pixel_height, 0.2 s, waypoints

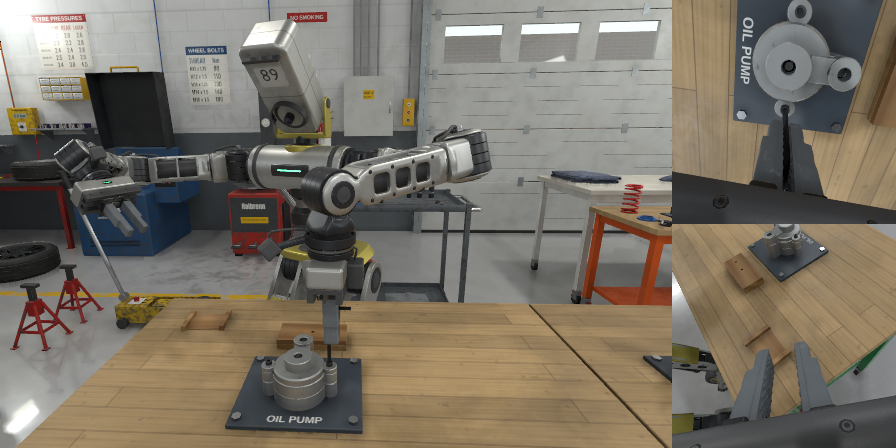R -407 191 714, 67 64 -36, -47 0 -88, 21. L -9 291 479, 0 100 0, 14 0 99, 5. Base. Camera 404, 0 26 97, 100 1 0

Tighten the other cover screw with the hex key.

R133227212500500500500 L330332113500519500495
